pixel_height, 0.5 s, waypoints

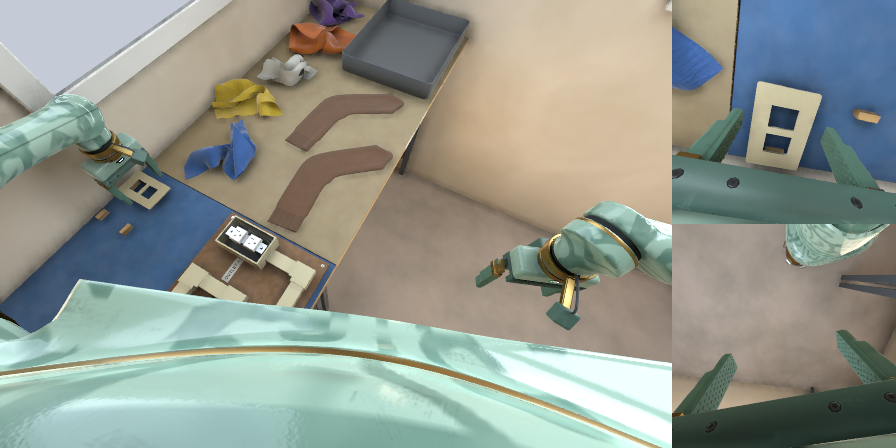R 330 531 141, 0 100 -1, -99 0 14, 110. L -477 594 407, -1 100 -1, -49 -1 -87, 86. Base. Camera 644, 0 89 45, 100 0 0

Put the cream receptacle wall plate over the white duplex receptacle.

R513284114 L147190025501499500500 B500500500
